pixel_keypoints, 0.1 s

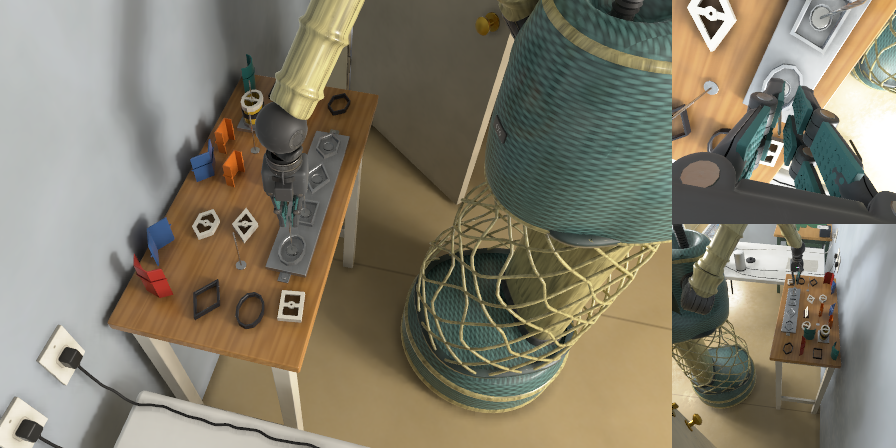R -94 -24 1067, -1 60 80, 100 3 -1, 12. Base. Camera 1811, 1 -60 -80

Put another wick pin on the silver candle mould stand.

R449421500443481500462481500 B500500500
